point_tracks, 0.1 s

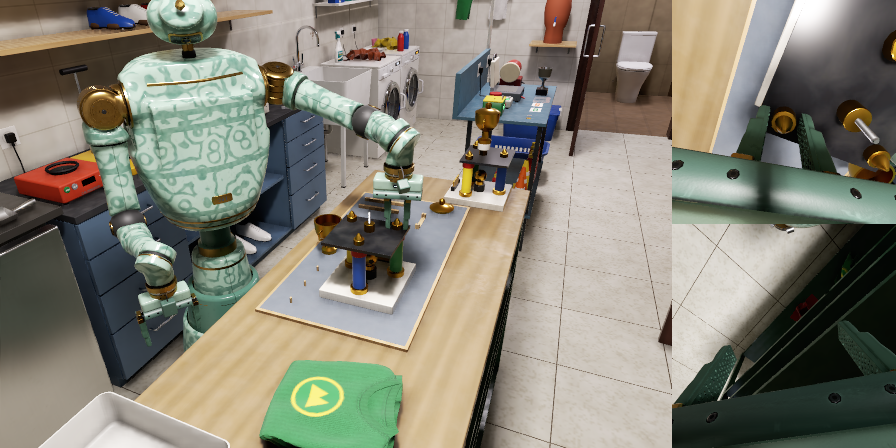R -403 266 1189, 3 88 47, 86 -26 44, 110. L 147 -2 1159, 3 89 46, -97 -8 21, 31. Base. Camera 1581, -3 -89 -46
0: (162.6, 290.7, 1.133)
1: (145.1, 340.0, 1.160)
2: (198.1, 321.2, 1.217)
10: (397.6, 175.9, 1.104)
11: (385.5, 221.4, 1.165)
12: (406.7, 223.0, 1.154)
base: (0.000, 0.000, 0.000)

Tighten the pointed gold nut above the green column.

0: (162.6, 290.6, 1.133)
1: (145.1, 340.0, 1.160)
2: (198.1, 321.1, 1.217)
10: (397.4, 176.1, 1.104)
11: (385.0, 224.0, 1.154)
12: (406.7, 220.6, 1.166)
